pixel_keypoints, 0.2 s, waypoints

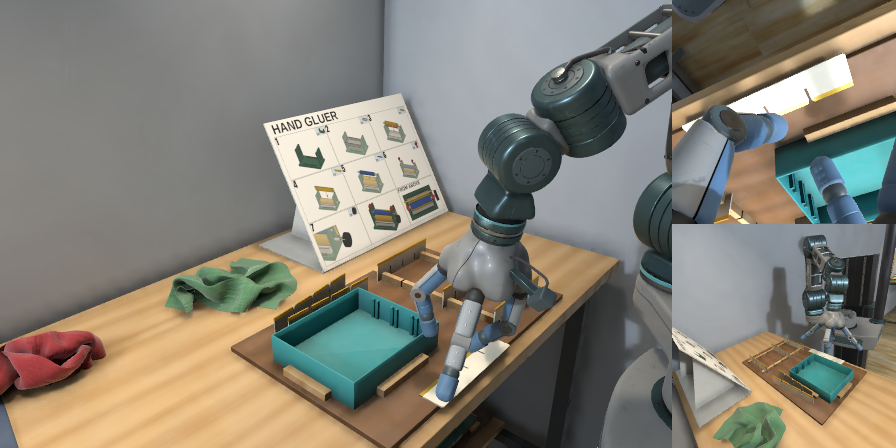R 169 148 741, -11 86 49, -91 -28 29, 36, tips 0 -10 157, 124 0 138, 0 45 158, -124 0 138. Camera 497, -2 -92 -38

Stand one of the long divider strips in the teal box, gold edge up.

R648563500646691493608661507t500500500i500500500m500500500r500500500
